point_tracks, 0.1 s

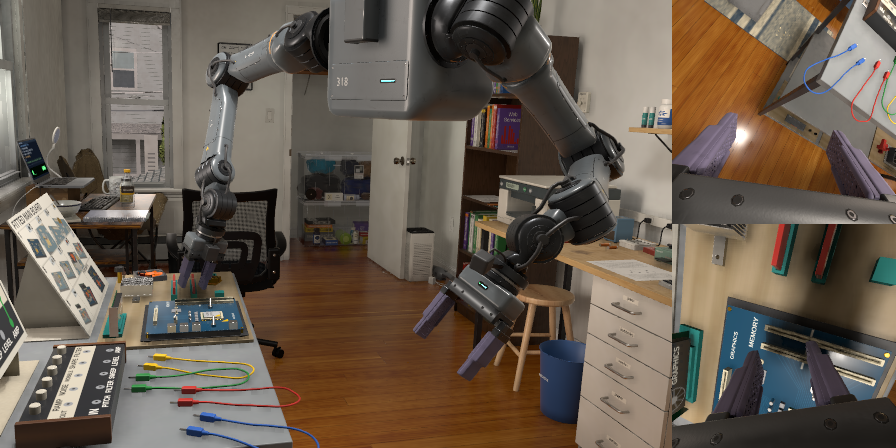R -352 143 1554, -34 91 22, 75 13 65, 46. L 161 184 931, -62 79 5, -50 -44 74, 94. Camera 517, 3 -98 -18
0: (206.7, 236.9, 1.528)
1: (179.8, 280.3, 1.533)
2: (203.9, 282.1, 1.575)
10: (495.2, 284.4, 0.925)
11: (420.6, 326.3, 0.973)
12: (469.6, 371.7, 0.888)

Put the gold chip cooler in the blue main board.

0: (216.6, 235.1, 1.580)
1: (187.9, 275.3, 1.584)
2: (208.5, 276.3, 1.634)
10: (495.0, 284.4, 0.925)
11: (420.5, 326.3, 0.973)
12: (469.5, 371.7, 0.888)
